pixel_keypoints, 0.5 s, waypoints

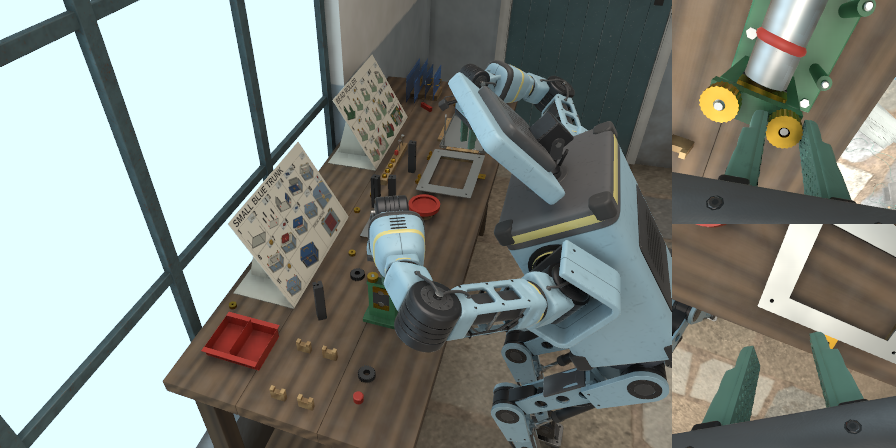R 414 -260 1689, 6 78 62, -26 -59 77, 42. L 137 134 1312, 7 77 63, 98 7 -19, 27. Base. Camera 1083, -7 -78 -62

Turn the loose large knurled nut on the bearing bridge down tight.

R633323500 L554525501559587495550574506 B500500500
